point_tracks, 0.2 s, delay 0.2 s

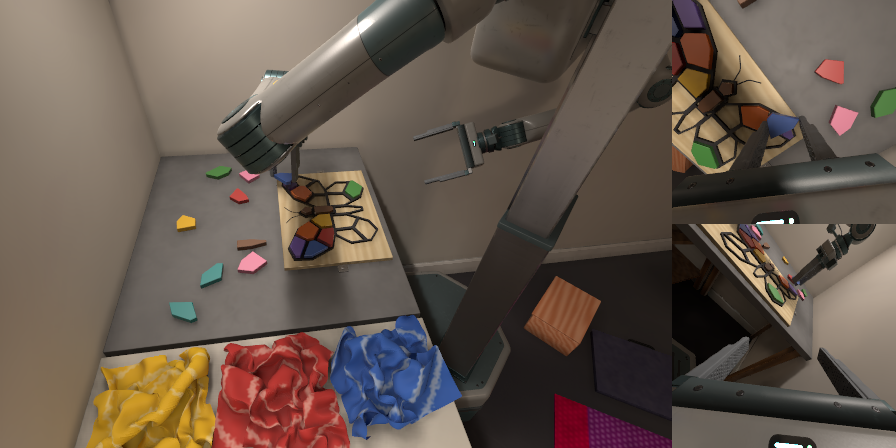R 268 -199 1141, -93 24 27, -23 -97 5, 128. L -149 -143 1061, -5 72 69, -95 -26 20, 56. Base. Camera 691, 5 -72 -69
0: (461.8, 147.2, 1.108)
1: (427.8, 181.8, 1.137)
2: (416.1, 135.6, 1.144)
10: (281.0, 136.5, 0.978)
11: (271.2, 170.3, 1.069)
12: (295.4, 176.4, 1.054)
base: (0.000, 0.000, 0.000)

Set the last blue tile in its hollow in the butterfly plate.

0: (461.9, 147.2, 1.108)
1: (427.8, 181.8, 1.138)
2: (416.1, 135.6, 1.144)
10: (299.3, 133.4, 1.015)
11: (291.3, 164.8, 1.112)
12: (308.9, 174.0, 1.083)
